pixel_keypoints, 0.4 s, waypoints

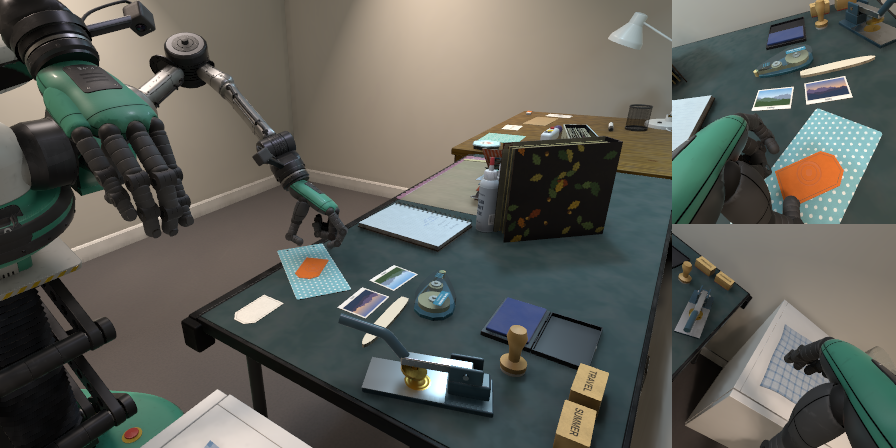R -190 -20 443, 3 92 40, 80 22 -56, 96, tips 15 -12 123, 21 106 124, 4 106 125, -13 107 122, -28 104 102. L -42 49 888, -8 99 8, -96 -10 27, 31, tips 16 -15 108, 16 -79 108, 6 -44 72, -10 -41 63, -21 -39 57. Camera 429, -3 -92 -40

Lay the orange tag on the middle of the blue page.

R280278500 L487388500471478499493481501t499500500i500500500m500500502r500500502l500500502
